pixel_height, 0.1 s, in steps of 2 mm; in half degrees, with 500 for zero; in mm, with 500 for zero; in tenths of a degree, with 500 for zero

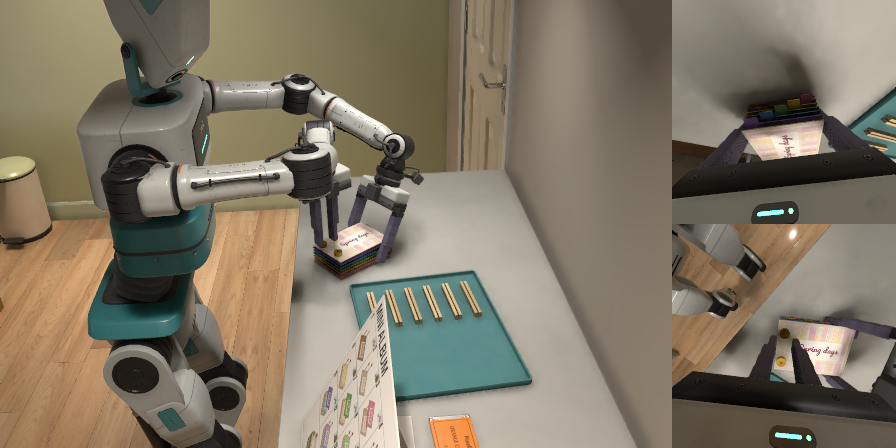R -72 861 1485, 0 100 0, 82 0 58, 29. L 18 924 1535, -35 90 -26, 60 0 -80, 111. Base. Camera 1761, -3 49 87, 100 6 0

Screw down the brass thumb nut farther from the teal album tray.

R330238451500484500500 L364247418500500500499 B500500500
